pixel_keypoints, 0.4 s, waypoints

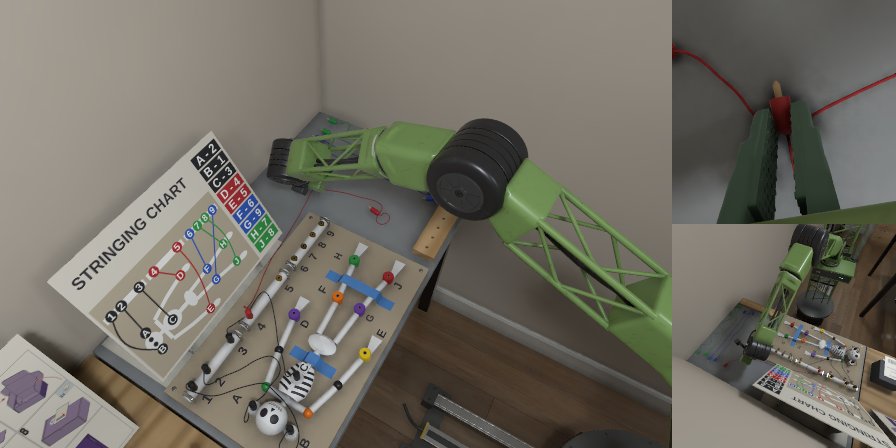R -55 -104 1305, 22 14 97, 91 32 -25, 12. Base. Camera 979, 0 -60 -80

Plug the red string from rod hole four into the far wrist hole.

R467407423470444423477448425 B500500500
